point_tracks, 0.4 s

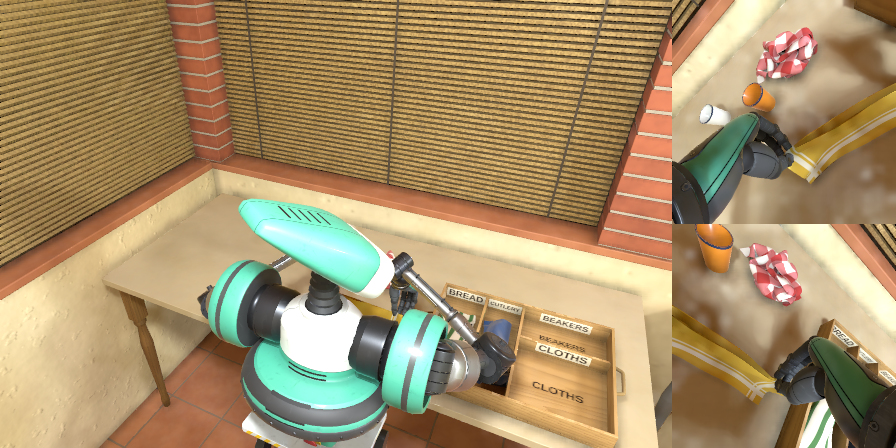R 186 270 1446, -11 94 32, 43 -25 87, 0, tips 14 38 124, 21 51 126, 4 51 125, -13 47 121, -28 49 109. L -23 219 1531, -10 94 31, -42 24 -88, 0, tips 16 -41 124, 21 -59 125, 4 -53 125, -13 -52 122, -27 -54 109. Base. Camera 1915, -1 -84 -54
0: (400.5, 274.5, 1.408)
1: (393.5, 310.5, 1.438)
2: (395.5, 307.9, 1.455)
3: (0.014, 0.038, 0.124)
4: (0.021, 0.051, 0.126)
5: (0.004, 0.051, 0.125)
6: (-0.013, 0.047, 0.121)
7: (-0.028, 0.049, 0.109)
10: (331.7, 255.8, 1.493)
11: (326.8, 290.4, 1.522)
12: (329.4, 288.2, 1.539)
13: (0.016, -0.041, 0.124)
14: (0.021, -0.059, 0.125)
15: (0.004, -0.053, 0.125)
16: (-0.013, -0.052, 0.122)
17: (-0.027, -0.054, 0.109)
base: (0.000, 0.000, 0.000)

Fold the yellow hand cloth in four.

0: (402.7, 275.6, 1.439)
1: (395.4, 311.1, 1.466)
2: (397.4, 308.7, 1.484)
3: (0.015, 0.045, 0.122)
4: (0.020, 0.046, 0.124)
5: (0.004, 0.050, 0.125)
7: (-0.028, 0.050, 0.109)
10: (335.3, 257.3, 1.526)
11: (330.1, 291.5, 1.551)
12: (332.6, 289.4, 1.569)
13: (0.016, -0.046, 0.122)
14: (0.021, -0.058, 0.125)
15: (0.004, -0.051, 0.125)
